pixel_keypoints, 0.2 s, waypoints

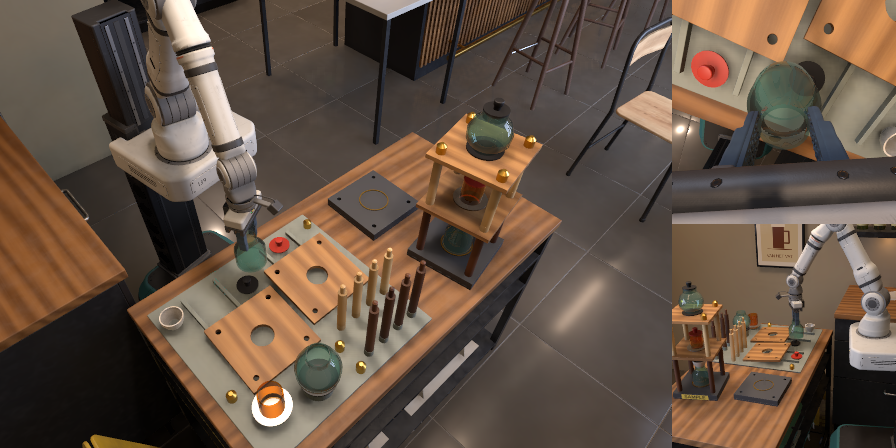R -216 36 1215, -2 68 73, -29 70 -65, 43. Camera 1082, 2 -68 -73

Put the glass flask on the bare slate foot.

R426453517434494513426516519
